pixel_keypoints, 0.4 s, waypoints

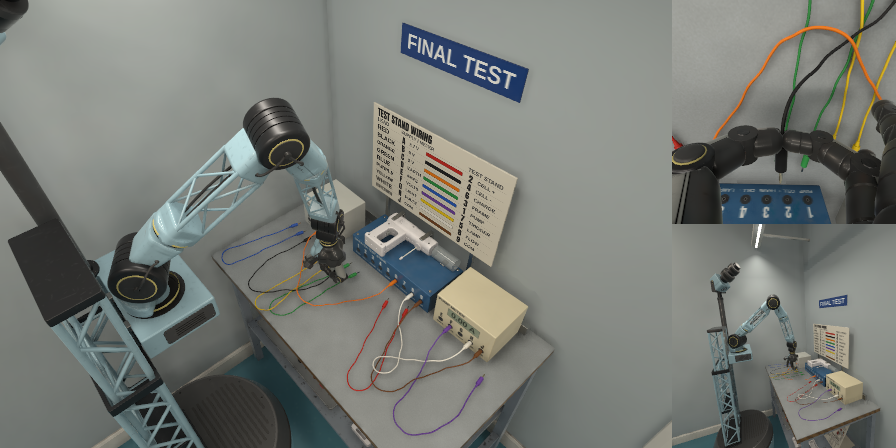R -19 175 1590, 2 68 73, -67 -53 52, 0, tips 0 -13 158, 30 97 176, 0 8 160, -30 95 176. Camera 1326, -4 -72 -69

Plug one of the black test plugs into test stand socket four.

R508573454510608457507603457t500507496i500498501m500487492r500499500
